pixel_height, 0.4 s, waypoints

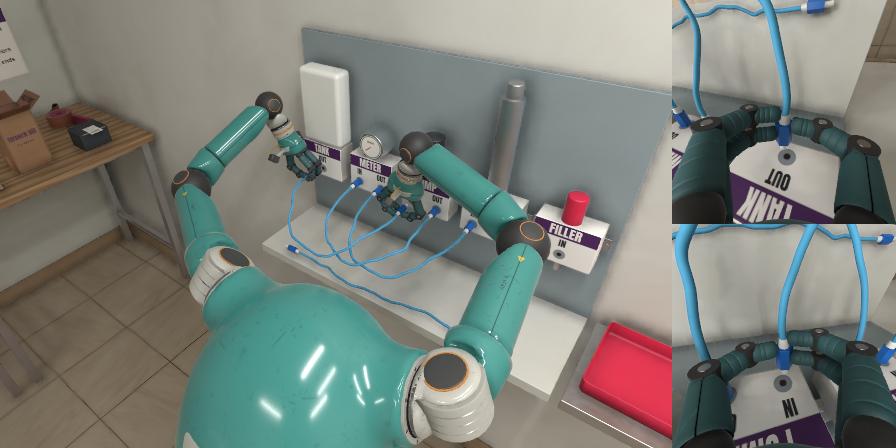R 123 713 970, -10 95 29, -80 -25 54, 9, tips 0 -14 129, 12 10 130, -12 13 131. L -109 710 1153, 39 92 -9, -68 35 65, 9, tips 0 15 129, 12 -10 130, -12 -13 130. Base. Camera 902, -3 60 80, 100 5 0

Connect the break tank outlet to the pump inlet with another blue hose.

R399212190500501500491t500516490i500487492m500485491 L311177191501497500491t500484489i500513492m500514492 B500500500
